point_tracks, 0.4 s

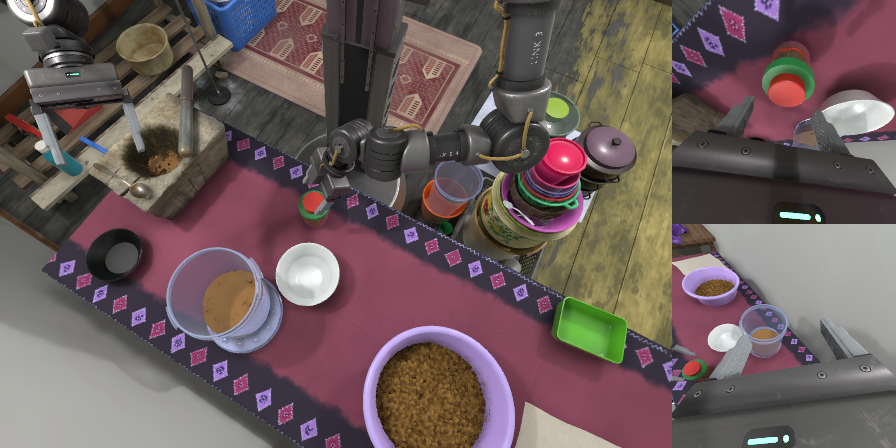R -362 -113 545, 26 96 15, -84 30 -46, 96. L -54 -71 866, -42 45 79, 34 88 -33, 79. Base. Camera 1614, 0 -35 -94
0: (71.6, 70.2, 0.528)
1: (141.3, 142.3, 0.572)
2: (54.8, 157.5, 0.519)
10: (333.2, 165.8, 0.772)
11: (319.5, 211.9, 0.850)
12: (306.5, 177.2, 0.882)
base: (0.000, 0.000, 0.000)

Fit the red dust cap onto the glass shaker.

0: (71.9, 70.2, 0.528)
1: (141.5, 142.2, 0.572)
2: (55.1, 157.4, 0.519)
10: (343.4, 141.9, 0.700)
11: (327.3, 194.6, 0.778)
12: (312.7, 157.5, 0.810)
